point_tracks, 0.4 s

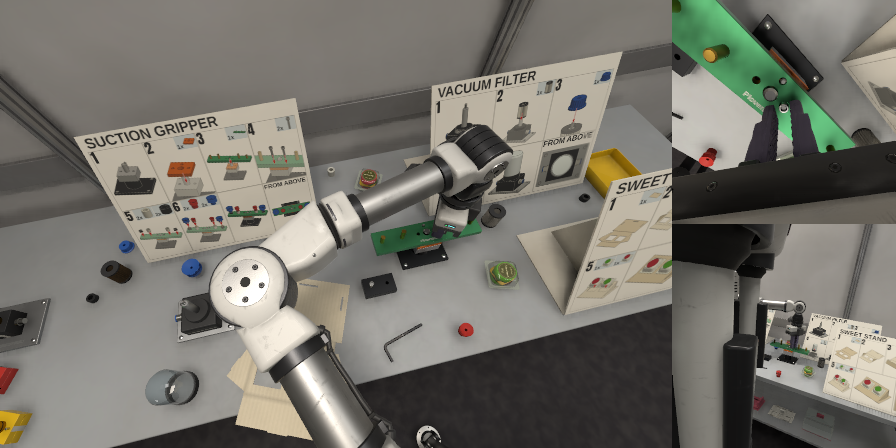R 216 9 628, 3 49 87, 32 -83 45, 15. Base. Camera 655, -4 -49 -87
0: (456.1, 194.5, 0.524)
1: (436.3, 234.2, 0.620)
2: (439.1, 220.4, 0.636)
base: (0.000, 0.000, 0.000)

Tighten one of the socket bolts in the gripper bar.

0: (455.0, 191.8, 0.527)
1: (443.1, 230.8, 0.624)
2: (430.8, 219.5, 0.638)
